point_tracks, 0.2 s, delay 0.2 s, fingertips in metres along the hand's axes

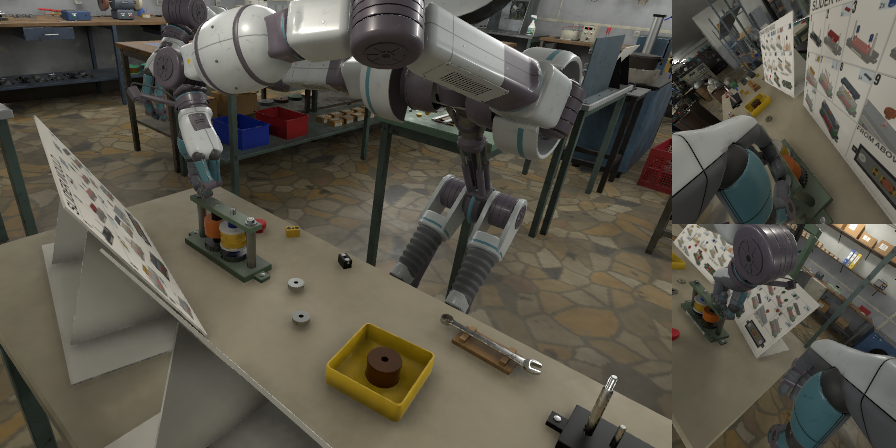R -416 -285 1145, -6 88 47, -37 41 -83, 44, tips 21 26 153, 30 90 155, 6 90 154. L -273 -63 936, -6 88 47, -59 -41 69, 0, tips 24 -44 133, 27 -72 135, 9 -55 81. Base. Camera 514, 7 -88 -47
0: (163.6, 58.9, 1.089)
1: (177.4, 106.6, 1.171)
2: (160.1, 111.8, 1.118)
3 thumb: (0.021, 0.026, 0.153)
4 index: (0.030, 0.090, 0.155)
5 middle: (0.006, 0.090, 0.154)
10: (196.7, 135.6, 0.880)
11: (199.8, 190.7, 0.943)
12: (203.7, 194.2, 0.929)
13 thumb: (0.024, -0.044, 0.133)
14 index: (0.027, -0.072, 0.135)
15 middle: (0.009, -0.055, 0.081)
base: (0.000, 0.000, 0.000)

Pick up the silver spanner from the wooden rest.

0: (163.4, 59.0, 1.088)
1: (177.2, 106.7, 1.171)
2: (159.9, 111.9, 1.118)
10: (196.6, 136.4, 0.877)
11: (203.5, 191.5, 0.942)
12: (198.5, 195.3, 0.925)
13 thumb: (0.025, -0.049, 0.130)
14 index: (0.028, -0.066, 0.132)
15 middle: (0.009, -0.055, 0.080)
